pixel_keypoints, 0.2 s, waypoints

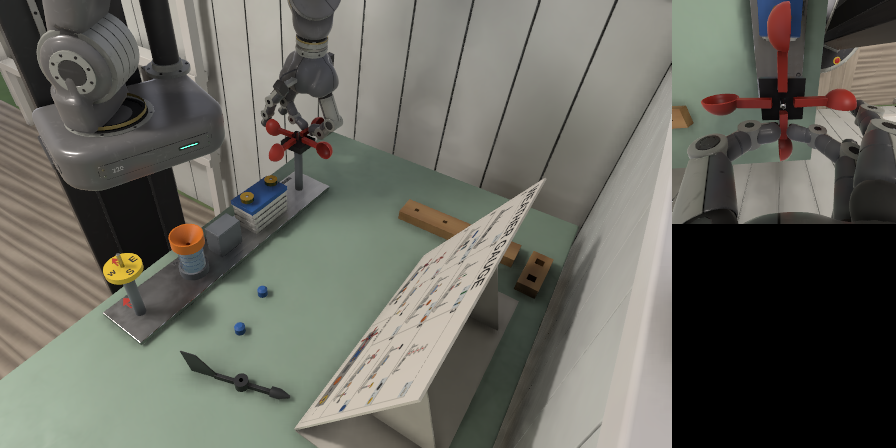R -59 -199 986, -8 70 71, -79 -48 39, 6, tips 0 -16 157, 30 94 176, 0 13 160, -30 99 175. Base. Camera 665, 4 -74 -68

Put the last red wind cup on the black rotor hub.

R474280498477362497466353499t500498500m500502499r500500500 B500500500
